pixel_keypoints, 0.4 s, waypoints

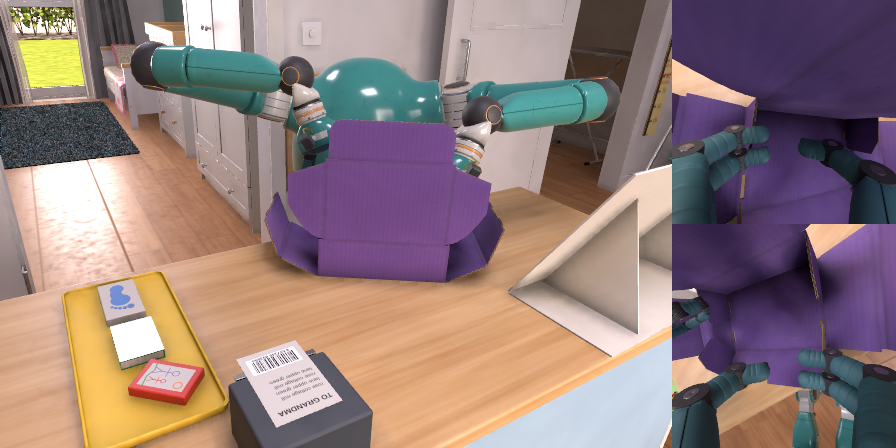R 9 -62 985, 37 91 19, -91 30 29, 26, tips 0 -22 129, 12 21 131, -12 21 131. L 167 17 906, -42 91 -4, -90 -42 -13, 26, tips 0 22 129, 12 -22 131, -12 -21 131. Base. Camera 1269, 3 -91 -42

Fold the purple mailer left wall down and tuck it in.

R480391480512474482494483480t500500500i500500501m500500500 L619434504579512503604532505t500500500i500499500m500484507 B500500500
